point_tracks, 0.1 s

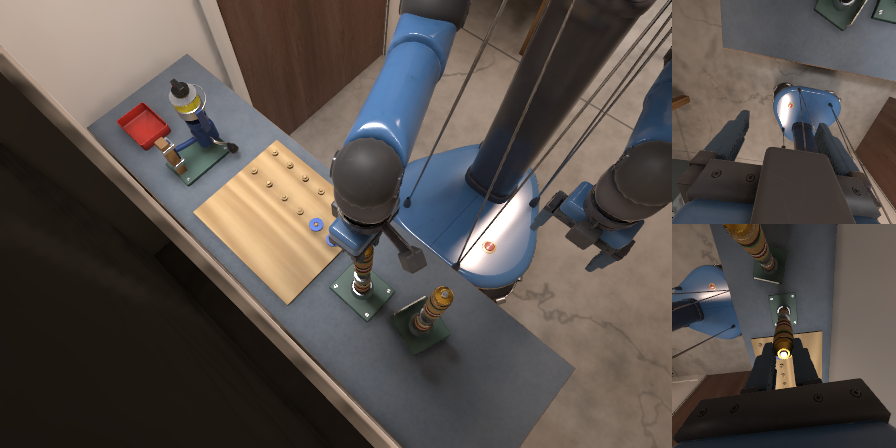R 42 33 658, 4 39 92, -64 72 -28, 26. L 379 29 698, 5 39 92, -72 -63 30, 94. Base. Camera 892, -5 -39 -92
0: (364.0, 212.5, 0.548)
1: (371.3, 233.9, 0.664)
2: (353.0, 255.4, 0.652)
10: (604.7, 209.9, 0.588)
11: (535.6, 219.0, 0.715)
12: (596.9, 263.4, 0.681)
base: (0.000, 0.000, 0.000)

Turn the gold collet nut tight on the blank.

0: (365.9, 213.0, 0.548)
1: (373.7, 240.6, 0.660)
2: (354.2, 249.1, 0.656)
10: (605.2, 209.9, 0.588)
11: (536.0, 219.0, 0.715)
12: (597.3, 263.4, 0.681)
